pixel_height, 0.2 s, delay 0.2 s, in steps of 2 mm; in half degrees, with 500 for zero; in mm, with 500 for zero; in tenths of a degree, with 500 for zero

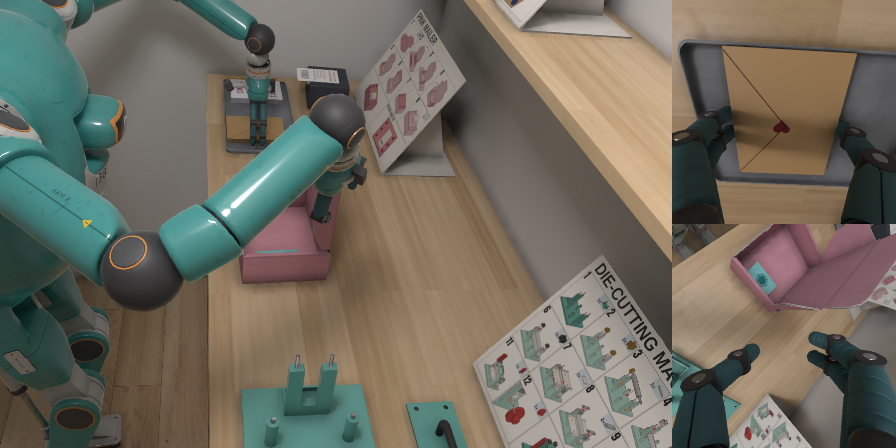R 81 624 859, 11 86 50, 41 -50 77, 53, tips 0 -36 145, 12 35 147, -12 34 146. L -91 883 1483, 2 100 0, -16 1 99, 108, tips 0 64 146, 12 -61 146, -12 -61 147. Base. Camera 1723, 8 62 78, 99 -13 0

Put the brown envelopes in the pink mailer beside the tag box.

R335196550500500500501t500500499i500500500m500500500 L255126420500500500481t500480501i500516501m500518501 B500500500
